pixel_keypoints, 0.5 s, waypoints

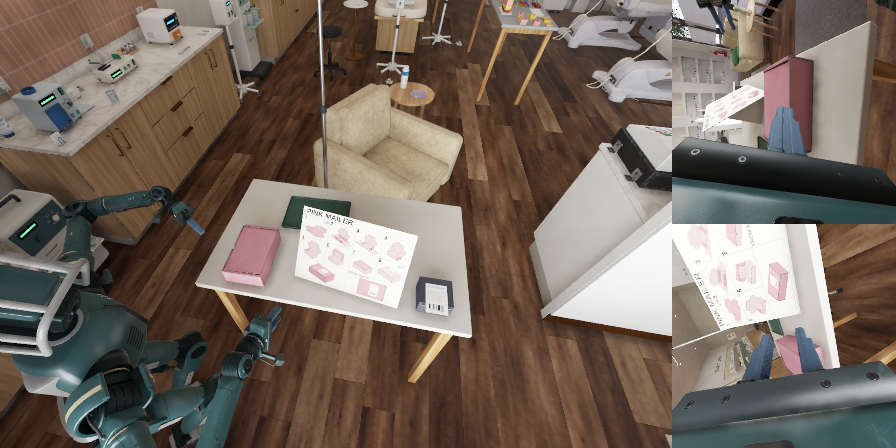R -187 286 959, 31 -35 88, -15 90 41, 30. L -530 27 1190, 73 69 3, -37 35 86, 0. Base. Camera 1929, 0 -64 -76

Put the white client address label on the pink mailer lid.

R420673500441624500440643500 L342477500365511504365507496 B549415528
